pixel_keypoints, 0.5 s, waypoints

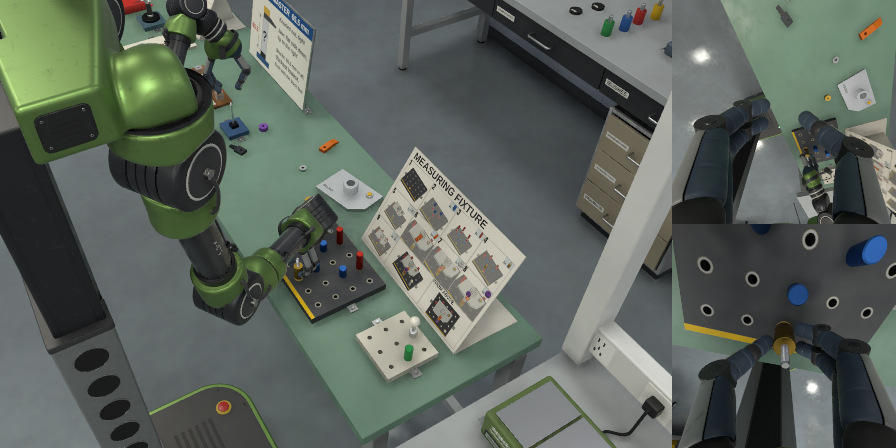R -94 107 1705, 2 70 71, 78 44 -45, 22, tips 0 -20 145, 12 20 147, -12 19 146. L -276 -356 1743, 0 69 72, 100 -6 6, 32, tips 0 25 146, 12 -24 147, -12 -24 146. Base. Camera 1367, 0 -69 -72

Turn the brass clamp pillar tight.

R459514498452568488470556510t500499500i500501500m500502500 L387230500403291500380292500t500500500i500500500m500500500 B500500500
